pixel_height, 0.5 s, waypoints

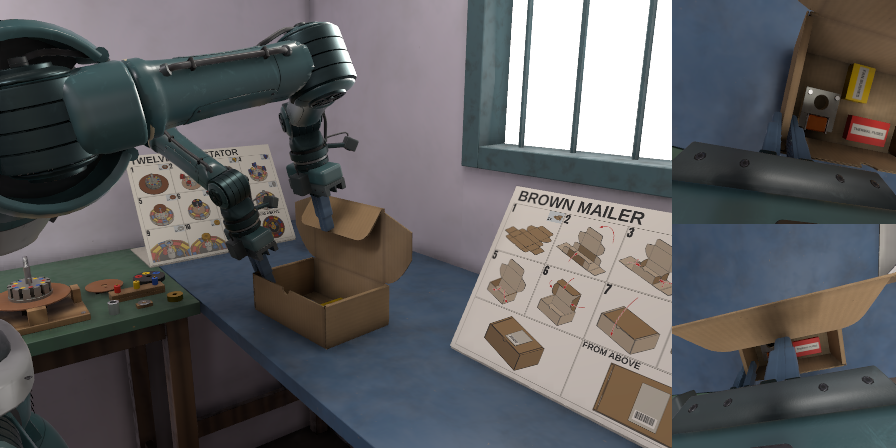R -23 265 1021, 20 97 16, 64 0 -77, 0. L -148 390 1065, 26 94 22, 64 0 -77, 9. Base. Camera 451, 0 25 97, 100 2 0

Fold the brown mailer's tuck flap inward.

R334228171500500500501 L266278060500500500491
